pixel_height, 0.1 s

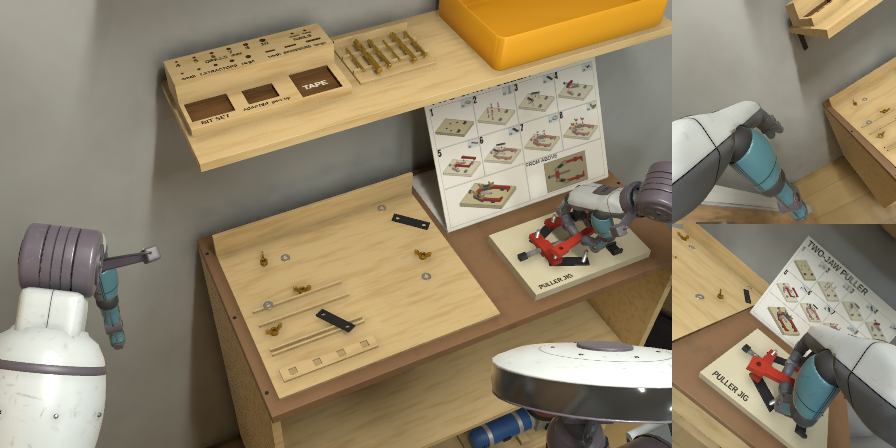R 463 1118 1027, 0 100 5, -54 -4 84, 2, tips 24 41 133, 27 72 135, 9 55 79. L -358 878 694, 0 100 0, 40 0 -92, 119, tips 22 14 152, 30 -130 154, 6 -130 154. Base. Camera 1195, -1 72 69, 100 2 0

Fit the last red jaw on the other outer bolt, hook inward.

R603234078501515499498t501508497i502491495m500500500 L105300317500500500500 B500500500
